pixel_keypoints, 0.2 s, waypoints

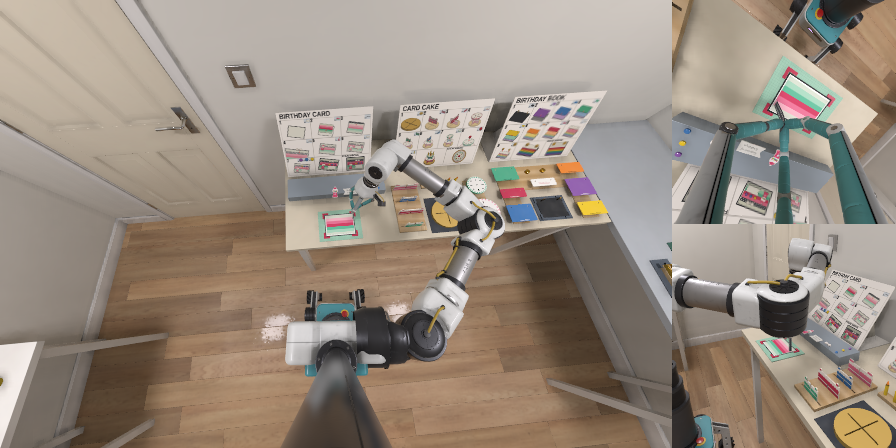R 77 -70 946, -20 37 91, -97 3 -23, 1, tips 0 -8 199, 6 4 199, -5 3 200. Base. Camera 985, 0 -36 -93

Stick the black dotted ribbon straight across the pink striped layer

R524454503516475502515475504t500503499i497498499m504497498 B500500500
